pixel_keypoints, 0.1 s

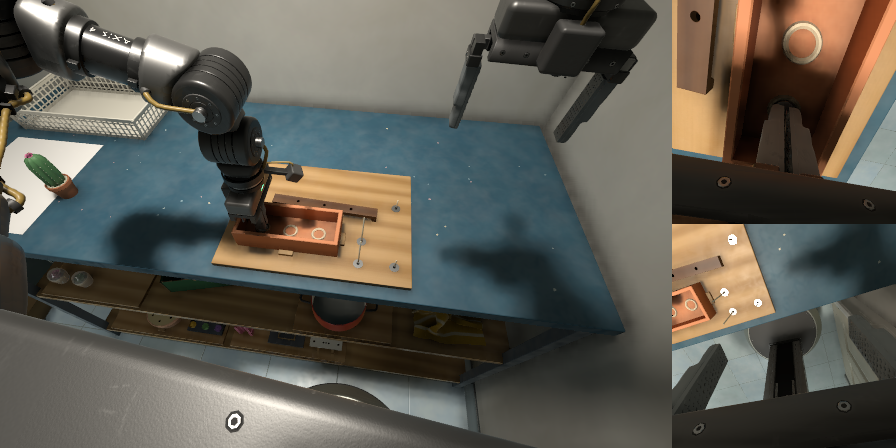R 202 -119 347, 0 58 81, 98 18 -13, 110. L -155 -5 614, 0 58 82, -13 81 -57, 3. Camera 542, 0 -58 -81

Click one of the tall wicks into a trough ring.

R736164510613335507729357507 L413444527425507525427497519
